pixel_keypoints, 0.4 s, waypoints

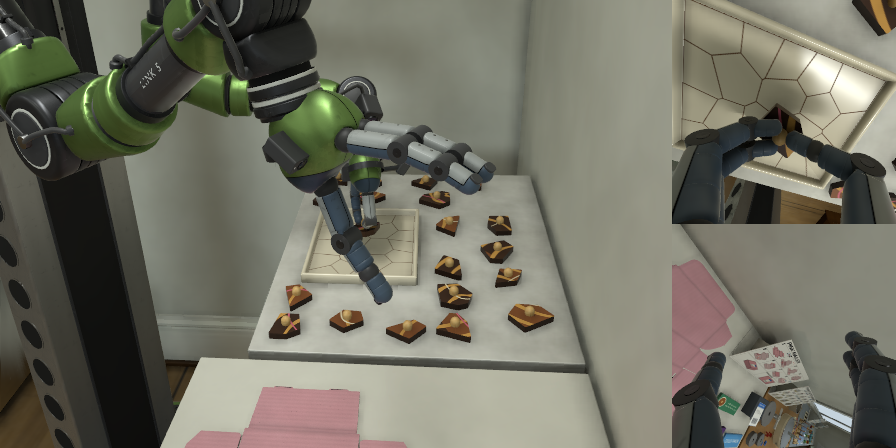R 65 8 552, 71 67 -20, 40 -62 -67, 126, tips 0 -75 146, 12 74 147, -12 74 147. L 56 5 1326, 4 87 49, 14 48 -87, 5, tips 0 10 128, 12 -11 130, -12 -13 131. Base. Camera 687, -4 -88 -47

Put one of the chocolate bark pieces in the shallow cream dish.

R474368499i500500500m500500500 L500387572504471572499465567t500496498i500503498m500505498 B500499500
